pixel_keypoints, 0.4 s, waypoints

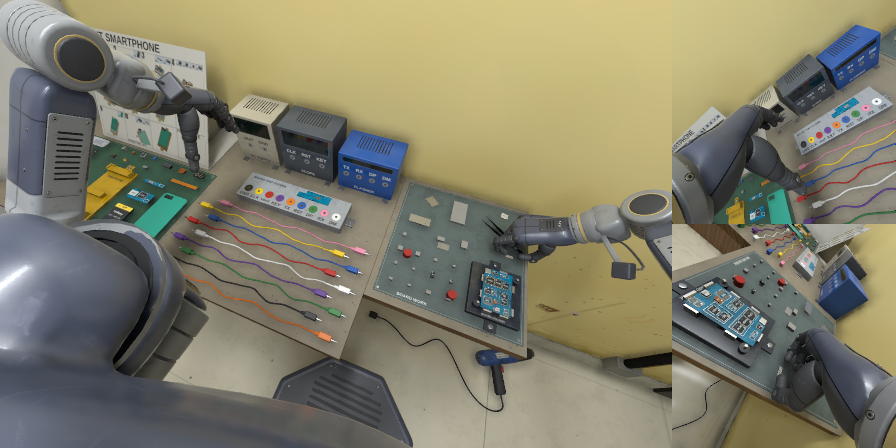R 409 74 631, -3 55 84, -93 -33 19, 11, tips 18 29 106, 18 66 108, 6 44 74, -10 40 66, -22 39 60. L -229 -148 505, 0 56 83, -37 77 -52, 96, tips 15 12 123, 21 -106 124, 4 -106 125, -13 -107 122, -28 -104 102. Base. Camera 570, 0 -56 -83

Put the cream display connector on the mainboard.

R702509519678553515661545517t500500500i500500500m500500500r500500499l500500500 L349286500358411500396355500 B500500500
